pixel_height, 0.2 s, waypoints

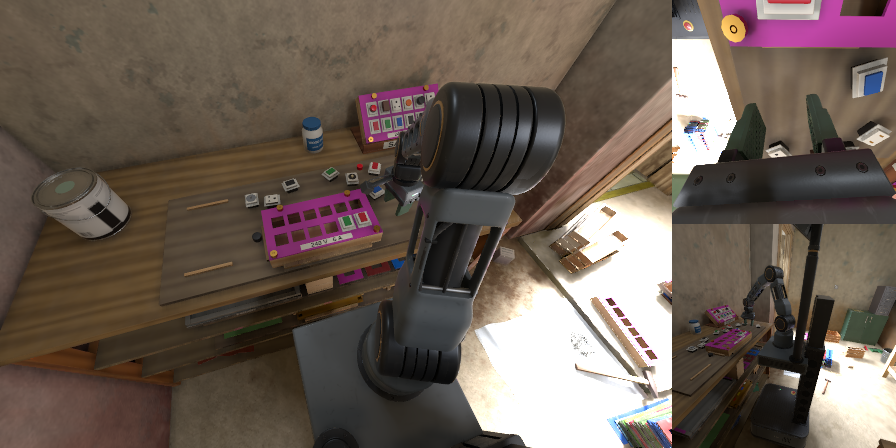R 168 568 470, -1 100 1, -46 -1 89, 46. Base. Camera 677, 0 82 57, 100 0 0

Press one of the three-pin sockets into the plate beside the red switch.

R418200102500483499501 B500500500
